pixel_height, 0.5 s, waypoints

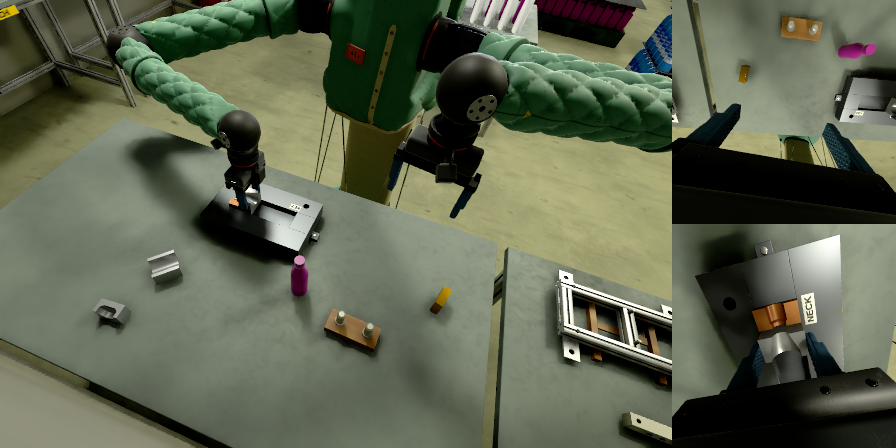R -164 682 602, 0 100 0, 35 0 94, 56. L 199 437 412, 0 100 0, -88 0 48, 110. Base. Camera 763, 7 79 61, 100 -9 0

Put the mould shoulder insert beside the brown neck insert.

R248198071499500499490 L422195326 B500500500
